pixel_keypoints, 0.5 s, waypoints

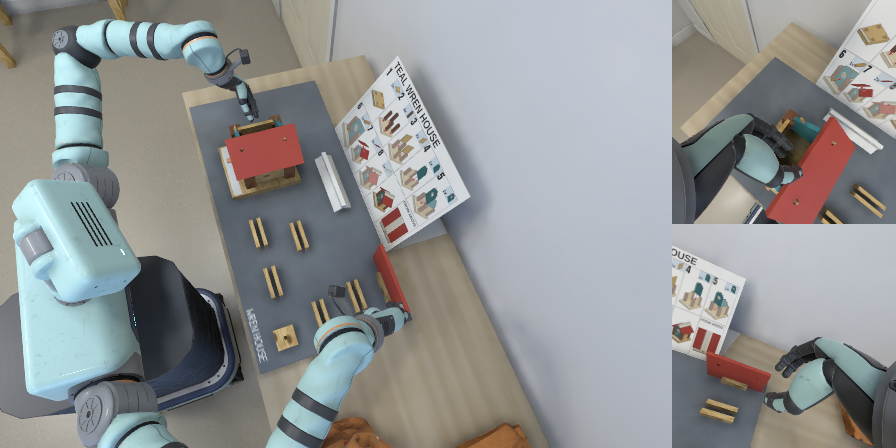R 85 169 790, -12 2 99, 99 -6 12, 30, tips 12 18 104, 20 60 105, 6 61 105. L -202 -261 975, 34 85 41, -2 44 -90, 22, tips 12 -22 105, 17 -57 105, 3 -57 105. Base. Camera 1044, 9 -38 -92

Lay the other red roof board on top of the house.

R579582696549586665570576669t500500500 L394250442410332478419322462t500500500i500500500m500500500 B500500500
